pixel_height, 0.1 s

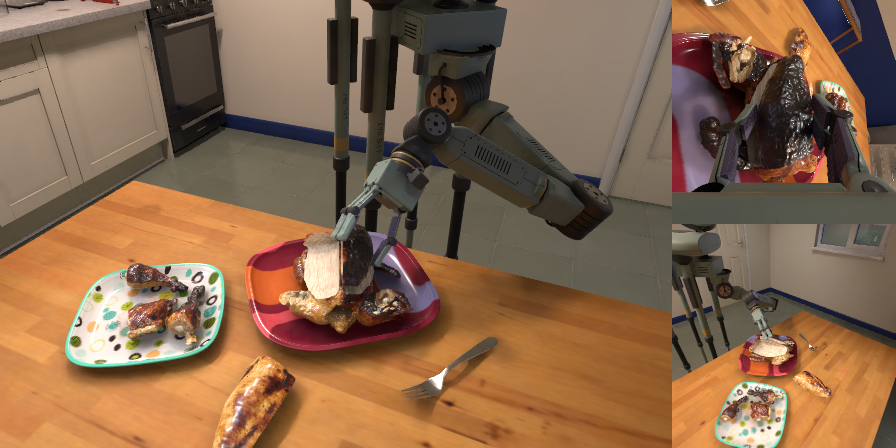R 42 477 676, -50 56 -66, -76 -64 3, 67. Camera 573, 0 54 84, 100 0 0

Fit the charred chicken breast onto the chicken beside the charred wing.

R360246091500500500491
